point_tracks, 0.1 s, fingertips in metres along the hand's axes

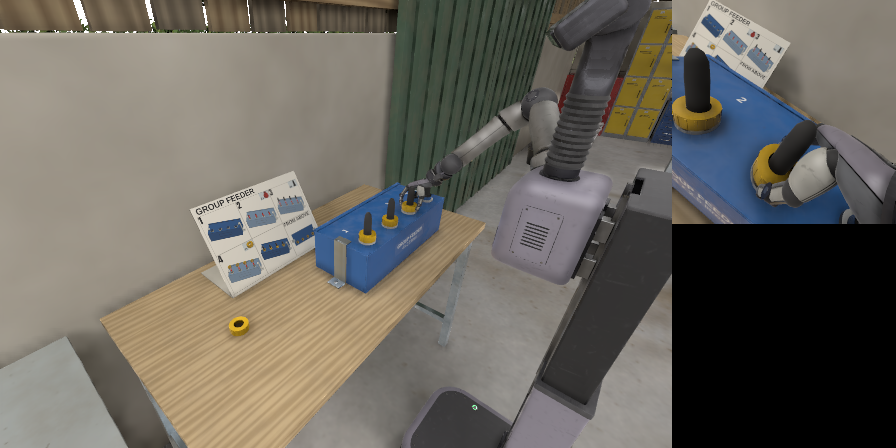R 269 -67 1189, -24 95 21, -78 -32 55, 45, tips 12 10 105, 20 67 105, 5 68 105, -9 34 50. Base. Camera 713, 0 -86 -50
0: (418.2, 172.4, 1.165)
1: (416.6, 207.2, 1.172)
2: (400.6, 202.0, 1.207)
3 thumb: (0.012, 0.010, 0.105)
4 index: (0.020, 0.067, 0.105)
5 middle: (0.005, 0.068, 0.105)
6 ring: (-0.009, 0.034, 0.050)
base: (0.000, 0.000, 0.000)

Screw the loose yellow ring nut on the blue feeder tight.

0: (423.6, 174.2, 1.150)
1: (413.5, 207.6, 1.170)
2: (405.5, 201.9, 1.210)
3 thumb: (0.014, 0.030, 0.102)
4 index: (0.019, 0.056, 0.104)
5 middle: (0.005, 0.057, 0.103)
6 ring: (-0.009, 0.035, 0.048)
